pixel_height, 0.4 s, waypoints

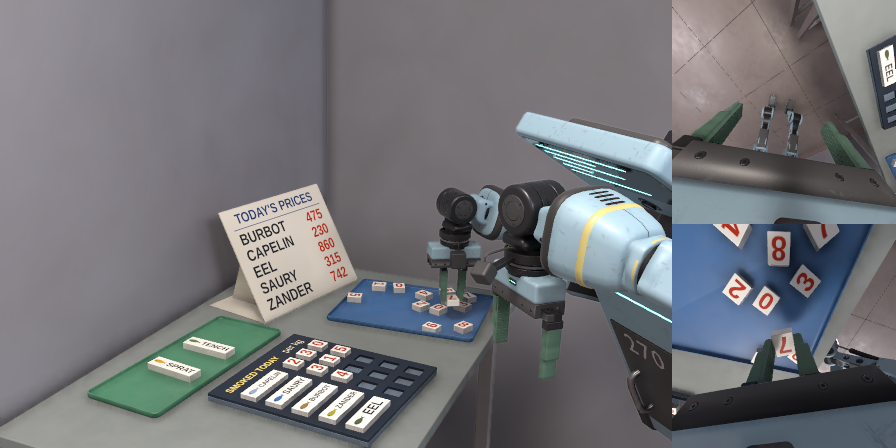R 264 672 1716, 0 100 0, 99 0 12, 27. L 264 492 1043, 0 100 0, -34 0 94, 110. Base. Camera 741, 0 28 96, 100 0 0

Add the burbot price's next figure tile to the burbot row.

R427303076499568500494 L522350249 B500500500
